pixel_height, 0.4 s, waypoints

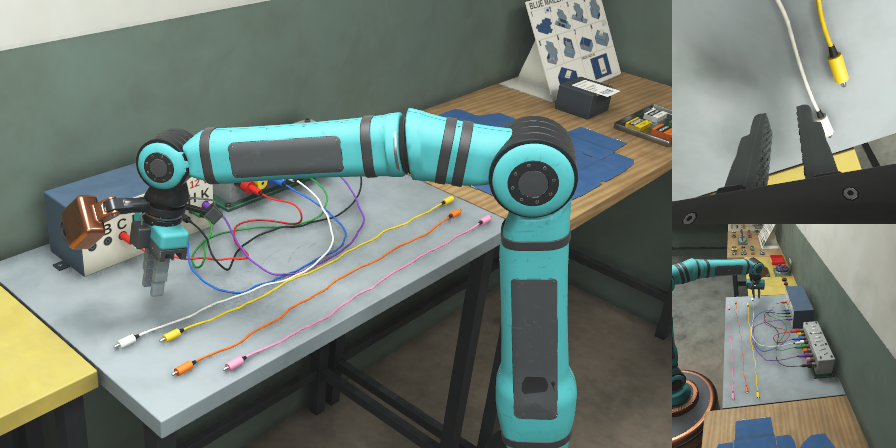R -253 789 1172, -14 99 -9, 56 0 -83, 22. Camera 865, 3 49 87, 100 -6 0

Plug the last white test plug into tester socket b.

R125321046500476500500
